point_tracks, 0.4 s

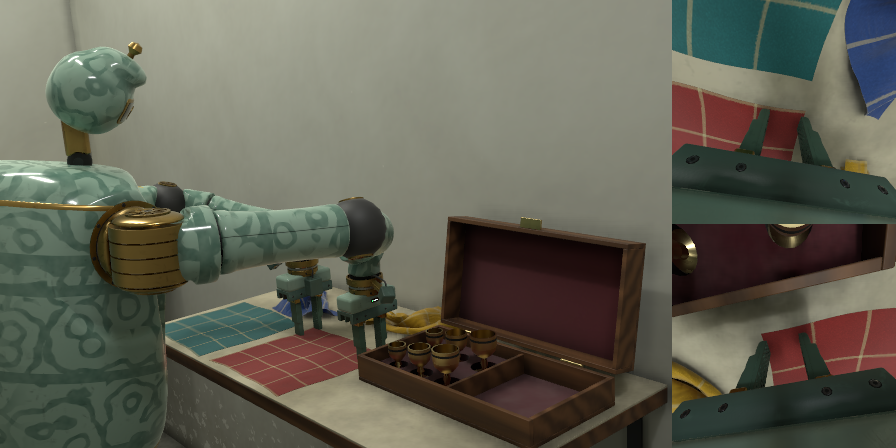R 68 243 1570, 10 97 21, -77 21 -60, 38. L -58 217 1741, 9 97 22, 79 -20 58, 37. Base. Camera 586, -8 -97 -21
0: (364.9, 289.9, 1.545)
1: (381.8, 345.5, 1.588)
2: (359.1, 354.6, 1.553)
10: (302.0, 270.9, 1.715)
11: (318.3, 321.6, 1.757)
12: (296.5, 329.0, 1.724)
base: (0.000, 0.000, 0.000)

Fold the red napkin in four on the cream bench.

0: (364.9, 292.1, 1.546)
1: (381.4, 347.7, 1.588)
2: (359.4, 356.6, 1.554)
10: (301.9, 273.0, 1.716)
11: (318.2, 323.7, 1.758)
12: (296.4, 331.1, 1.725)
